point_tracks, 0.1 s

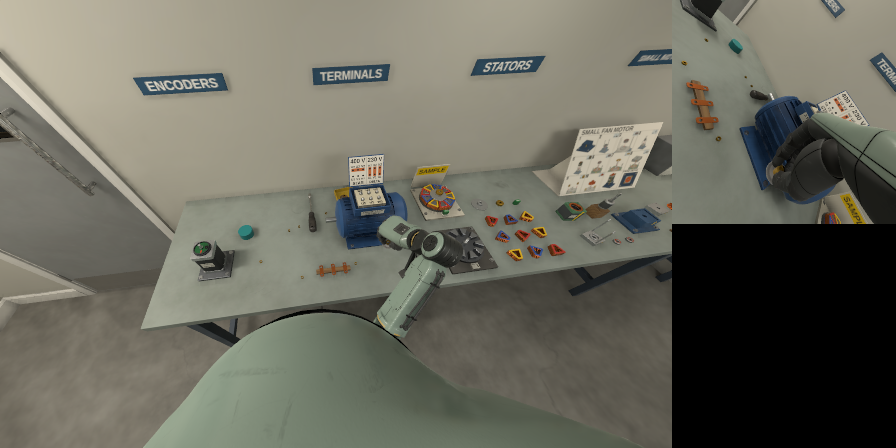R 186 62 780, 13 34 93, -63 -70 34, 3, tips 20 44 148, 32 69 151, 8 65 149, -14 52 68. Base. Camera 783, 0 -61 -79
0: (392.0, 230.4, 0.668)
1: (390.7, 243.3, 0.776)
2: (386.0, 238.5, 0.783)
3: (0.020, 0.044, 0.148)
4: (0.032, 0.069, 0.151)
5: (0.008, 0.065, 0.149)
6: (-0.014, 0.052, 0.068)
base: (0.000, 0.000, 0.000)

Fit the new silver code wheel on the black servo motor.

0: (379.1, 224.2, 0.646)
1: (378.6, 236.3, 0.758)
2: (374.7, 231.8, 0.763)
3: (0.022, 0.063, 0.142)
4: (0.029, 0.056, 0.146)
5: (0.007, 0.059, 0.147)
